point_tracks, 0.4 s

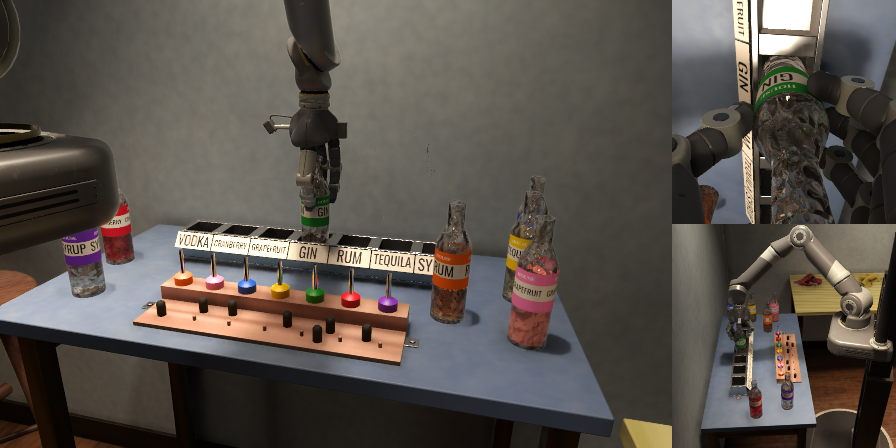R -44 -59 965, -1 94 34, 24 -33 91, 51, tips 0 -34 175, 30 26 177, 0 40 179, -30 26 177. Camera 406, 1 -95 -31
0: (313.4, 135.7, 0.924)
1: (308.7, 199.0, 0.933)
2: (318.2, 189.6, 0.998)
3: (0.000, -0.034, 0.175)
4: (0.030, 0.026, 0.177)
5: (0.000, 0.040, 0.179)
6: (-0.030, 0.026, 0.177)

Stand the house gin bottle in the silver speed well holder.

0: (313.2, 147.6, 0.930)
1: (309.8, 209.2, 0.947)
2: (317.2, 201.2, 0.997)
3: (0.000, -0.014, 0.169)
4: (0.030, 0.020, 0.175)
5: (0.000, 0.017, 0.173)
6: (-0.030, 0.020, 0.175)
